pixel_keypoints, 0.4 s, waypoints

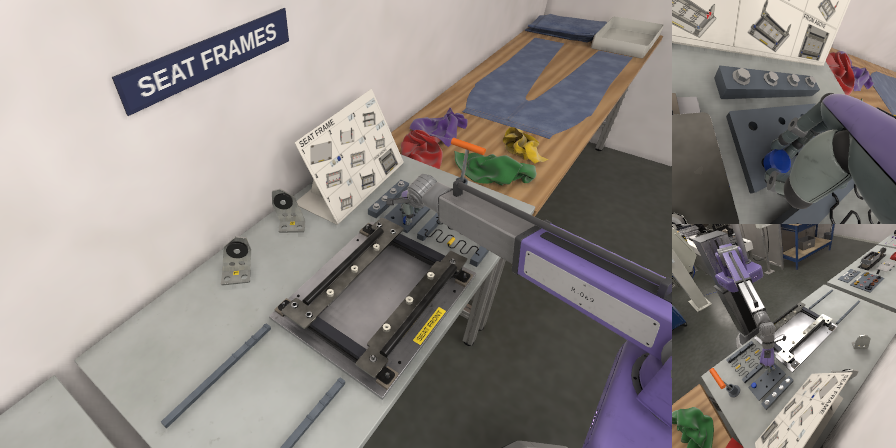R 227 -20 1427, 4 74 67, -1 -67 74, 19, tips 15 29 122, 24 63 123, 6 65 123, -8 30 73, -17 31 64. Base. Camera 999, -4 -73 -68

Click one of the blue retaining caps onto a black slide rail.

R571432436568483443568476436t503526489i498487497m500486494r500499494l501499495 B500500500
